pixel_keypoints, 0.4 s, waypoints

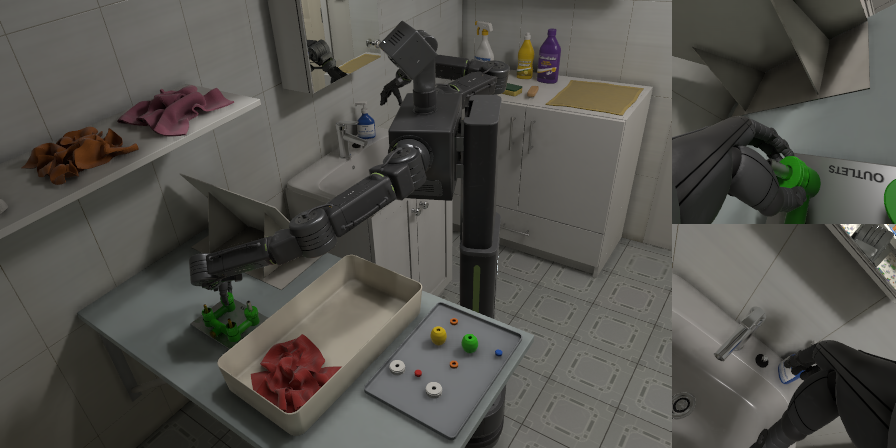R 219 -461 2144, 11 83 55, -73 -31 61, 81, tips 13 -10 103, 18 89 104, 3 90 105, -11 90 102, -24 88 86. L -305 203 1539, 11 82 56, 11 55 -83, 30, tips 13 -18 104, 21 -60 105, 5 -61 105, -8 -35 48, -18 -34 43. Base. Camera 1038, -11 -82 -55

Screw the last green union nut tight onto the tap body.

R553277500565325500545318500t500500500 L380556501393615499387598501t500501500i500497500m500497501r500501500l500501500 B500500500
